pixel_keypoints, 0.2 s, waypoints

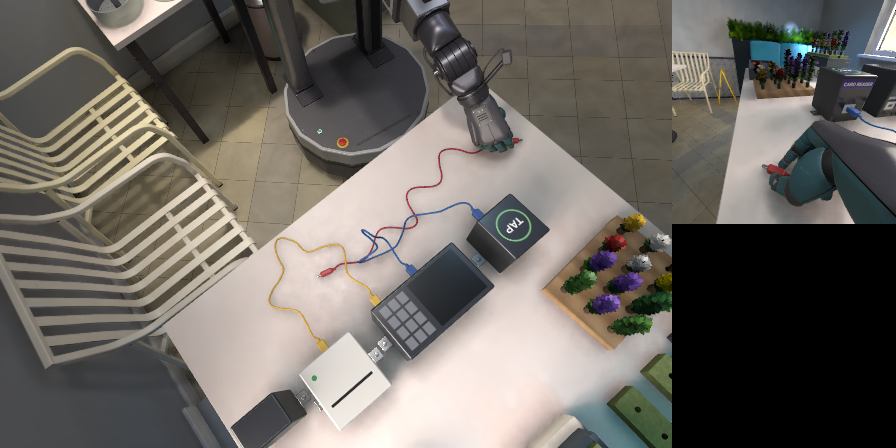R 394 -195 975, 63 19 75, 12 93 -34, 0, tips 18 39 123, 16 63 122, 6 36 87, -9 31 79, -18 32 70. Base. Camera 906, -10 -33 -94

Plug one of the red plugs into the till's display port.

R651343502669367502671378502t498514493i501489497m500498496r500499496l501499497 B500500500
